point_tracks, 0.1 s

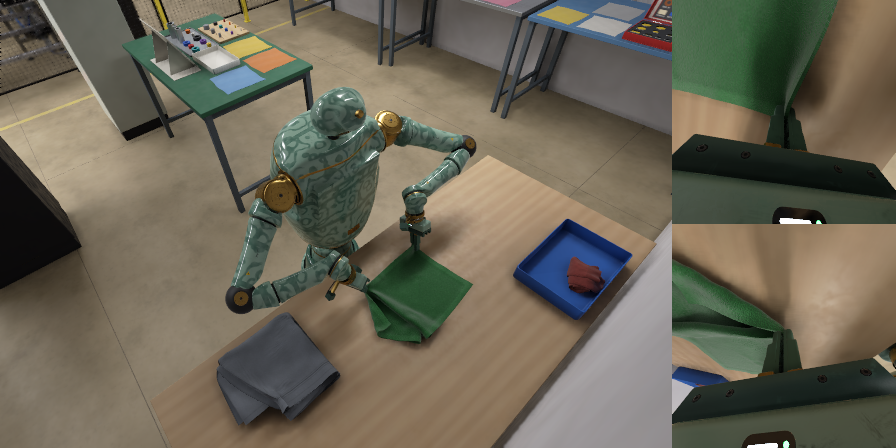R 94 226 1300, 46 47 75, -77 -21 61, 2. L 303 86 1419, 13 86 49, -65 -30 70, 3. Base. Camera 1975, -6 -66 -75
0: (346.7, 275.1, 1.210)
1: (364.5, 288.8, 1.293)
2: (359.3, 286.8, 1.306)
10: (413.9, 218.1, 1.361)
11: (412.2, 244.5, 1.427)
12: (417.0, 246.6, 1.411)
base: (0.000, 0.000, 0.000)

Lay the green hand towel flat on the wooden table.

0: (345.1, 273.6, 1.226)
1: (363.0, 288.8, 1.305)
2: (358.1, 287.2, 1.318)
10: (411.2, 218.4, 1.371)
11: (411.3, 245.0, 1.434)
12: (415.4, 246.7, 1.419)
